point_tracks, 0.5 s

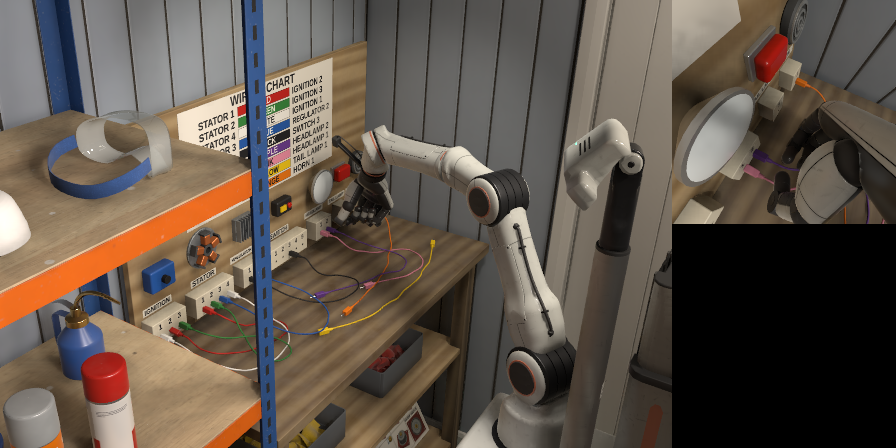R 19 8 2072, -50 83 26, 43 -3 90, 3, tips 25 49 153, 26 85 155, 9 62 104, -14 57 92, -30 56 83. Base. Camera 1011, 1 -89 -45
0: (365.1, 188.4, 2.041)
1: (340.4, 226.2, 2.061)
2: (344.1, 225.9, 2.083)
3: (0.025, 0.049, 0.153)
4: (0.026, 0.085, 0.155)
5: (0.009, 0.062, 0.104)
6: (-0.014, 0.057, 0.092)
7: (-0.030, 0.056, 0.083)
base: (0.000, 0.000, 0.000)

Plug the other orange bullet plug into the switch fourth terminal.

0: (368.4, 190.8, 1.974)
1: (350.6, 234.6, 1.982)
2: (350.2, 232.6, 2.006)
3: (0.025, 0.047, 0.155)
4: (0.026, 0.086, 0.157)
5: (0.009, 0.062, 0.106)
6: (-0.014, 0.057, 0.094)
7: (-0.030, 0.056, 0.085)
